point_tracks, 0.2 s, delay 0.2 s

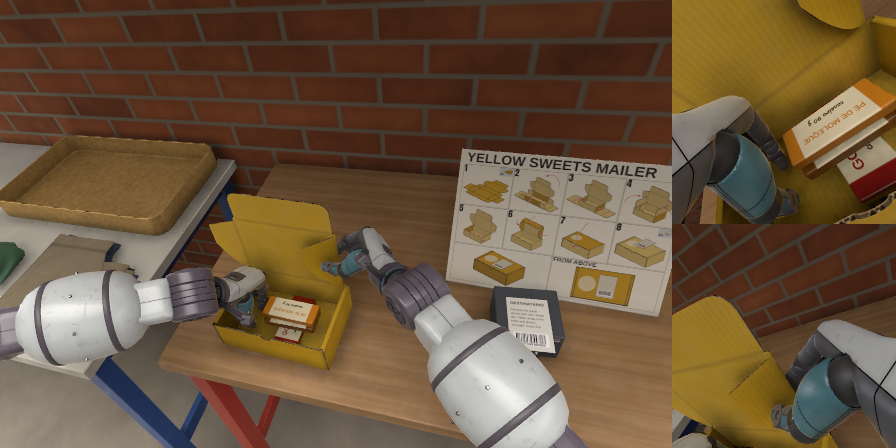R -9 74 900, -73 25 64, 33 -70 64, 0, tips 22 43 152, 25 71 152, 9 55 83. L -180 198 998, 6 69 72, -31 70 -64, 14, tips 21 -33 153, 23 -80 155, 9 -54 93. Base. Camera 835, -12 -71 -69
0: (376.8, 246.5, 0.823)
1: (328.8, 262.9, 0.893)
2: (332.1, 255.5, 0.906)
3: (0.022, 0.043, 0.152)
4: (0.025, 0.071, 0.152)
5: (0.009, 0.055, 0.083)
10: (243.9, 279.1, 0.911)
11: (251.9, 317.1, 0.987)
12: (258.3, 304.6, 1.009)
13: (0.021, -0.033, 0.153)
14: (0.023, -0.080, 0.155)
15: (0.009, -0.054, 0.093)
base: (0.000, 0.000, 0.000)

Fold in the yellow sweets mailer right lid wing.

0: (376.9, 246.0, 0.825)
1: (329.0, 262.4, 0.896)
2: (332.3, 255.1, 0.908)
3: (0.022, 0.050, 0.150)
4: (0.026, 0.065, 0.151)
5: (0.009, 0.056, 0.079)
10: (245.0, 283.8, 0.921)
11: (251.4, 323.3, 0.993)
12: (259.5, 307.5, 1.021)
13: (0.022, -0.027, 0.155)
14: (0.022, -0.087, 0.157)
